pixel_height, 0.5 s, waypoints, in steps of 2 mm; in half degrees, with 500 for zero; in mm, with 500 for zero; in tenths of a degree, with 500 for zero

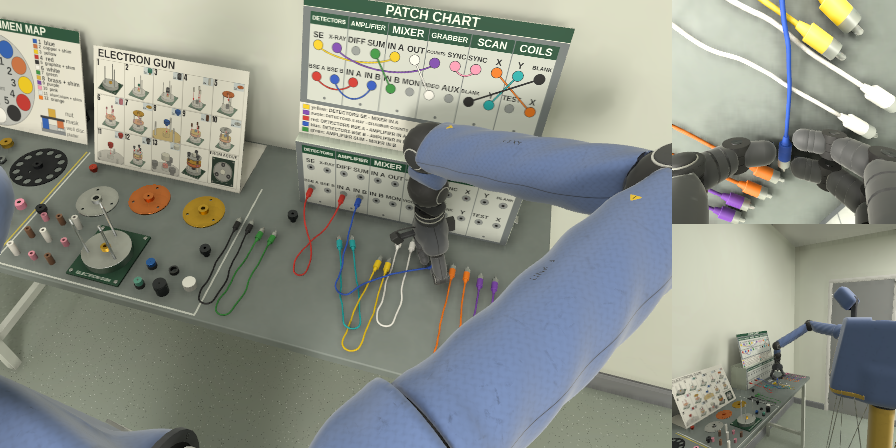R 217 982 729, 17 98 3, -17 0 99, 14, tips 0 -19 159, 15 17 160, -15 18 161. Base. Camera 1843, 0 75 66, 100 0 0

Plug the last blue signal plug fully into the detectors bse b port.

R432267428500500500490t500505500i500495500m500494499 B500500500
